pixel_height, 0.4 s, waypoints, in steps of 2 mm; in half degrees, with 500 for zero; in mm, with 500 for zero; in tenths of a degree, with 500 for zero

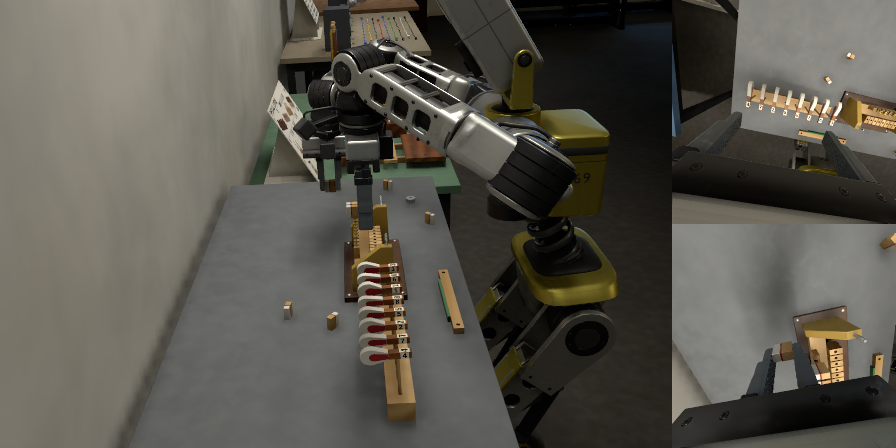R -47 574 1397, -1 100 1, 100 1 0, 24. L 19 419 930, 0 100 0, 1 0 100, 110. Base. Camera 1522, -3 43 90, 100 6 0

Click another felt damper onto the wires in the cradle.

R348192480500500500488 L364204551 B500500500
